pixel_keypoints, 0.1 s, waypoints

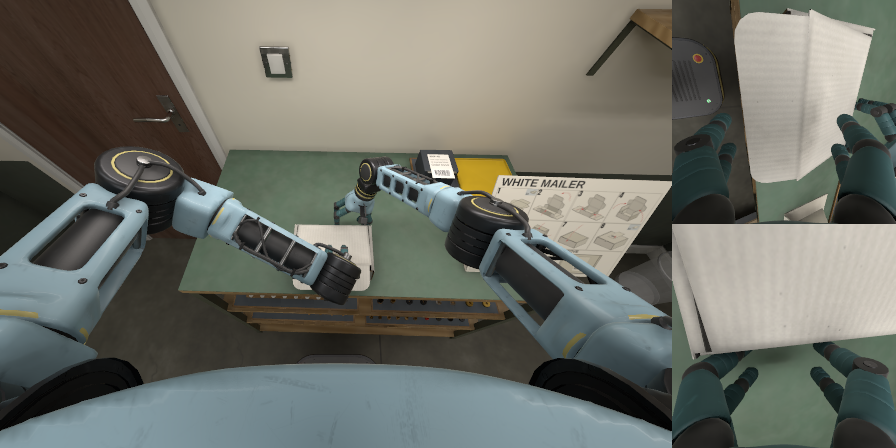R 41 -9 791, -27 56 78, -96 -16 -23, 60, tips 19 -38 131, 19 38 131, -19 38 131, -19 -38 131. L 1 124 629, 1 16 99, 1 -99 16, 110, tips 18 63 131, 19 -63 131, -19 -63 131, -19 63 131. Base. Head 0 58. Camera 1573, 0 -53 -85

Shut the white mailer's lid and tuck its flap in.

R525459498524498501498492498t500500500i500500500m500500500r500500500 L499576525500538520499610521i500500500m500500500r500500500 B500500500 E505499
